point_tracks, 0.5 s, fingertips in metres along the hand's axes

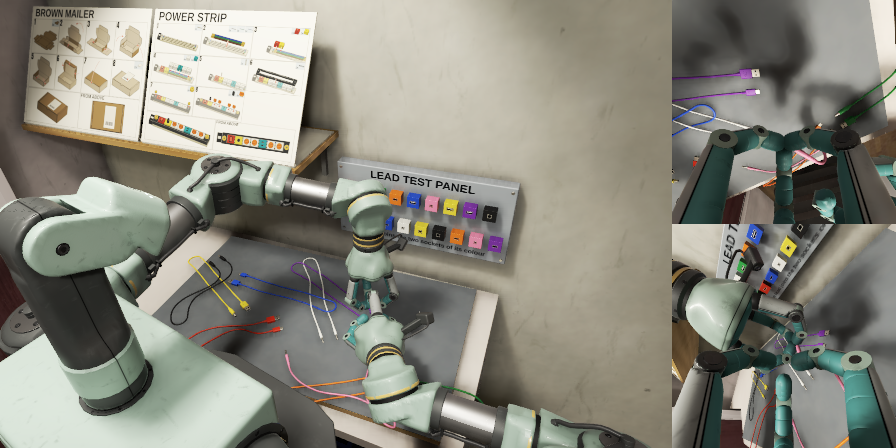R 69 169 882, -6 -32 95, 7 94 32, 19, tips 0 -18 133, 15 9 132, -16 9 132. L 72 170 952, 6 87 49, 92 14 -37, 0, tips 0 8 132, 7 -4 131, -8 -4 132. Base. Camera 799, -6 -83 -56
0: (380.4, 346.2, 0.769)
1: (370.4, 301.5, 0.876)
2: (371.4, 319.3, 0.888)
3 thumb: (0.000, -0.018, 0.133)
4 index: (0.015, 0.009, 0.132)
5 middle: (-0.016, 0.009, 0.132)
10: (368.1, 256.6, 0.894)
11: (374.3, 305.7, 0.949)
12: (365.1, 303.7, 0.956)
13 thumb: (0.000, 0.008, 0.132)
14 index: (0.007, -0.004, 0.131)
15 middle: (-0.008, -0.004, 0.132)
base: (0.000, 0.000, 0.000)

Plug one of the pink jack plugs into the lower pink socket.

0: (381.9, 345.1, 0.817)
1: (370.6, 301.4, 0.922)
2: (371.6, 318.1, 0.935)
4 index: (0.015, 0.008, 0.133)
5 middle: (-0.016, 0.009, 0.133)
10: (368.1, 256.6, 0.894)
11: (374.3, 305.6, 0.949)
12: (365.2, 303.7, 0.956)
13 thumb: (0.000, 0.004, 0.129)
14 index: (0.003, -0.002, 0.129)
15 middle: (-0.005, -0.002, 0.130)
